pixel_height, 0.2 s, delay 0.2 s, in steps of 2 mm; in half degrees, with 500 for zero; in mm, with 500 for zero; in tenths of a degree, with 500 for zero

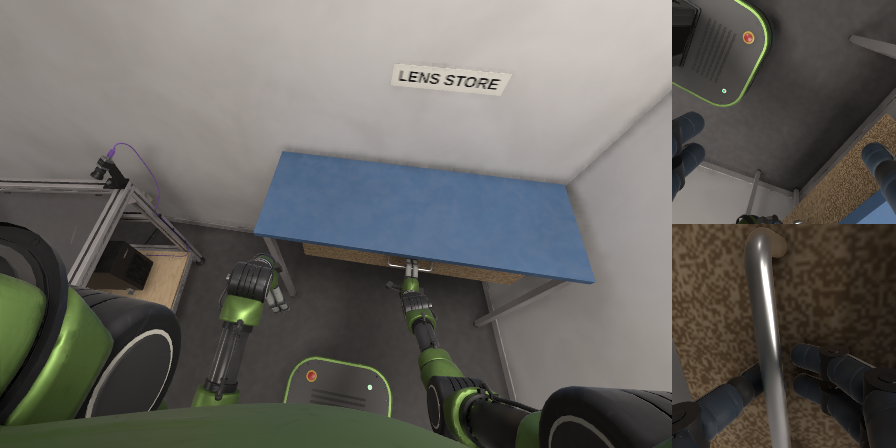R 274 989 419, 16 24 96, 4 -97 24, 10, tips 0 -14 145, 12 13 146, -12 13 146. L -162 783 259, 14 99 -2, -27 6 96, 107, tips 0 63 146, 12 -61 147, -12 -62 147. Base. Camera 1730, 0 86 51, 100 0 0

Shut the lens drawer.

R408264371500500500526t500487500i500514500m500513500 L278287474500500500501t500500500i500500500m500500500 B500500500
